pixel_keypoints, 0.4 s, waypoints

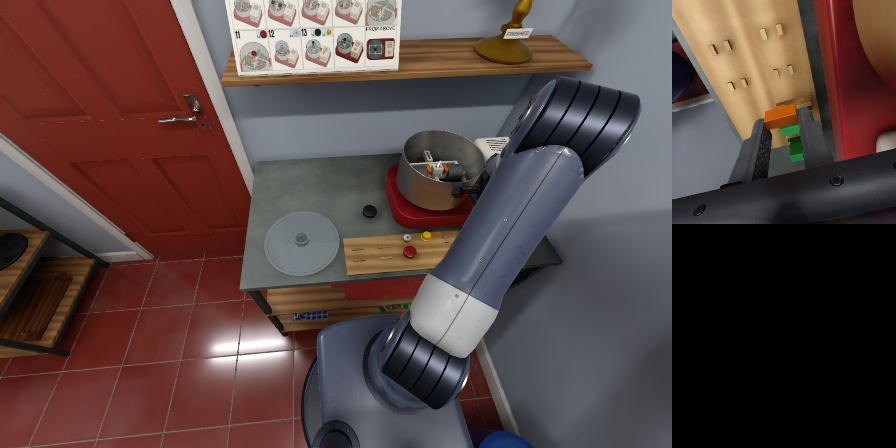R 439 -7 803, 17 55 82, -11 -81 57, 27. Base. Camera 773, 0 -57 -82

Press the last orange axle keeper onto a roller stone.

R667421420654471433649458427
